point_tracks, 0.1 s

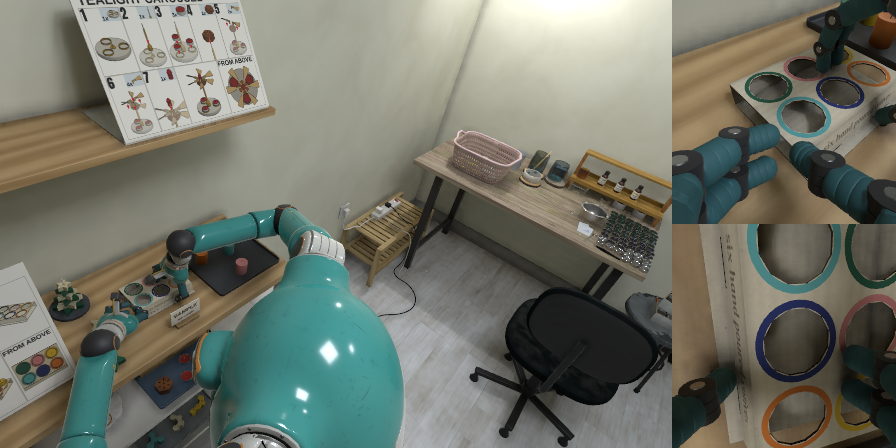R -486 188 1246, -39 59 71, -68 -71 21, 66, tips 0 -39 145, 12 45 147, -12 44 146. L -547 228 1131, -20 -14 97, 98 5 20, 6, tips 0 12 145, 12 -11 147, -12 -11 147. Base. Camera 1807, 17 -78 -60
0: (174.5, 266.1, 1.161)
1: (178.0, 298.2, 1.237)
2: (160.5, 276.5, 1.255)
3: (0.000, -0.039, 0.145)
4: (0.012, 0.045, 0.147)
5: (-0.012, 0.044, 0.146)
10: (115.6, 325.4, 1.014)
11: (134.7, 308.7, 1.133)
12: (124.1, 308.6, 1.128)
13: (0.000, 0.012, 0.145)
14: (0.012, -0.011, 0.147)
15: (-0.012, -0.011, 0.147)
base: (0.000, 0.000, 0.000)

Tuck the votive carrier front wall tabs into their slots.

0: (177.7, 264.7, 1.171)
1: (179.9, 295.0, 1.248)
2: (165.5, 277.2, 1.264)
3: (0.000, -0.034, 0.144)
4: (0.012, 0.037, 0.146)
5: (-0.012, 0.037, 0.146)
10: (115.7, 325.3, 1.015)
11: (134.8, 308.7, 1.134)
12: (124.1, 308.6, 1.129)
13: (0.000, 0.012, 0.146)
15: (-0.012, -0.012, 0.147)
